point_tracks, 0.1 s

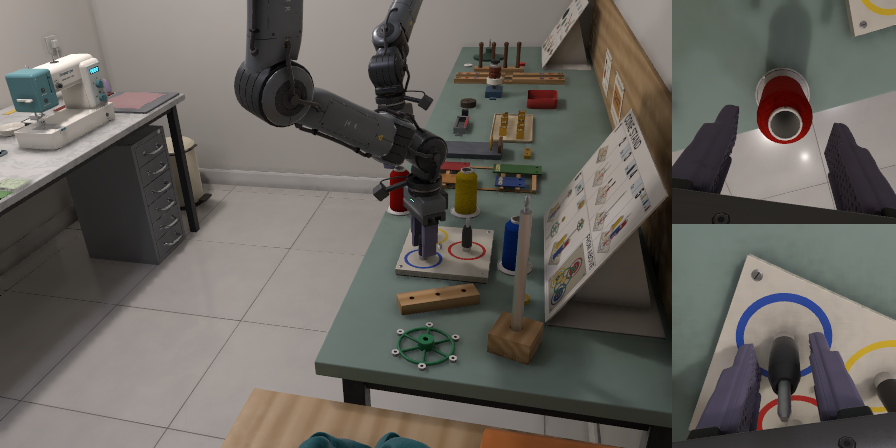R 181 43 1263, 7 88 47, -31 -43 85, 38. L 150 -156 1456, 17 91 37, -68 39 -63, 66. Base. Camera 688, -7 -88 -47
0: (423.0, 191.0, 1.207)
1: (429.2, 250.5, 1.238)
2: (417.0, 237.5, 1.288)
10: (391.2, 107.5, 1.412)
11: (386.9, 163.1, 1.429)
12: (409.2, 151.5, 1.483)
base: (0.000, 0.000, 0.000)

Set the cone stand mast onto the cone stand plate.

0: (423.1, 185.4, 1.201)
1: (429.5, 245.2, 1.232)
2: (416.8, 232.6, 1.282)
